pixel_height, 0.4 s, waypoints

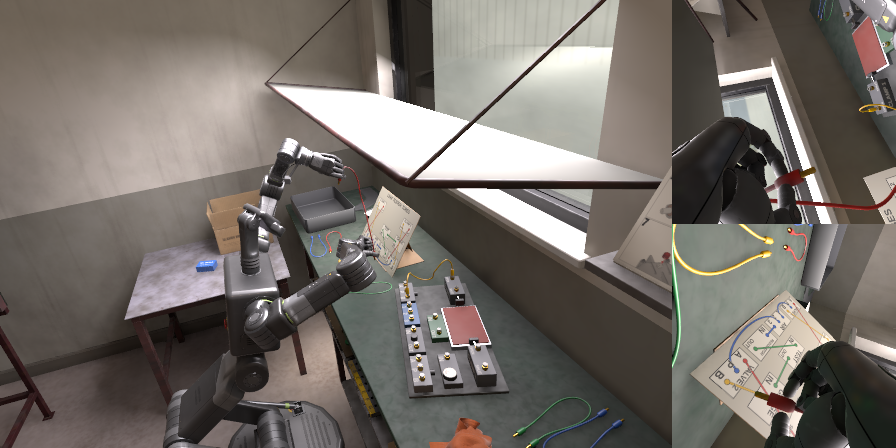R 55 861 1509, 82 48 30, -39 10 91, 8, tips 18 31 107, 18 63 108, 6 44 74, -10 40 66, -22 39 59. L -40 506 1490, 67 56 48, -58 0 81, 1, tips 18 -35 106, 20 -56 108, 7 -45 62, -10 -43 55, -22 -42 50. Base. Camera 1025, -6 42 90, 99 13 0

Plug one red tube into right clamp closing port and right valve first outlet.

R376252163500500500493t500504500i501492500m500500500r500500500l500500500 L342175518500500500499t502491496i501509495m500500501r500500500l500501501 B500500500
